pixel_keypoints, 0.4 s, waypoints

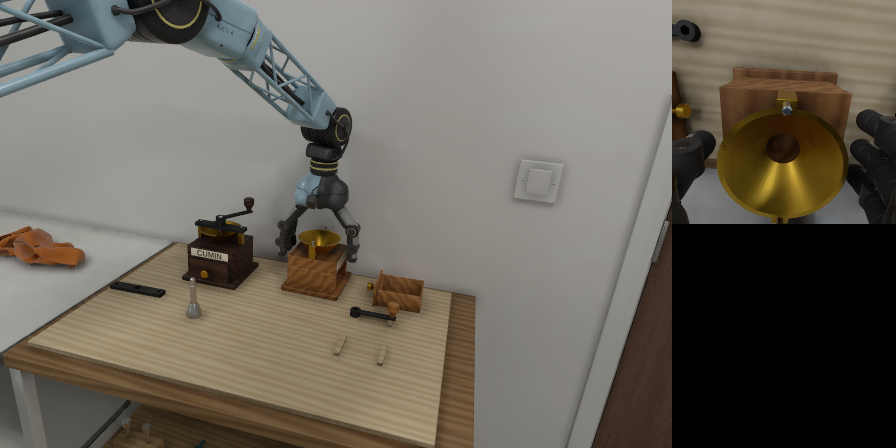R -39 54 1108, -7 93 35, -96 -16 23, 130, tips 0 -78 176, 30 75 178, 0 75 178, -30 75 178. Camera 550, 6 -93 -36

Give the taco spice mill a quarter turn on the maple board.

R485467504514549504451532504t500500500i500500500m500500500r500500500
